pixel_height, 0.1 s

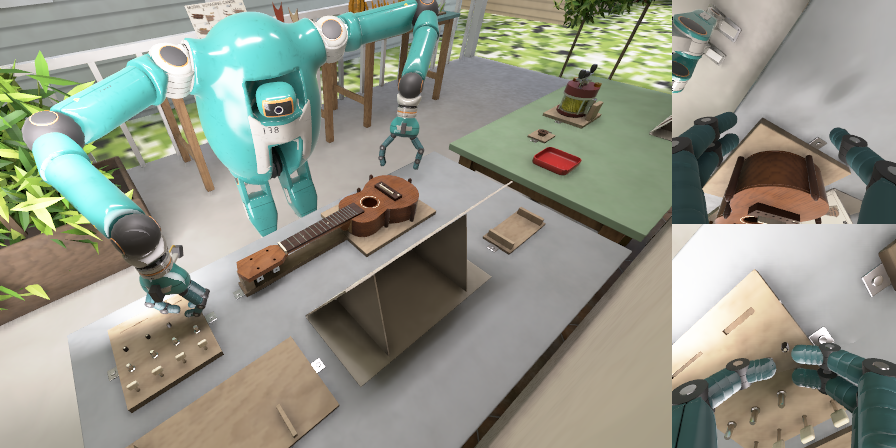R -349 612 389, 0 100 -1, 100 0 4, 13, tips 0 -16 129, 12 15 131, -12 14 130. L 191 586 918, -8 96 -27, 95 0 -30, 89, tips 0 54 145, 12 -53 147, -12 -53 147. Base. Camera 646, -2 68 73, 100 3 0

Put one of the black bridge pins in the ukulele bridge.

R185312025500500500500t500500500i500499500m500500500 L399162059500500500499t500500500i500500500m500500500 B500500500
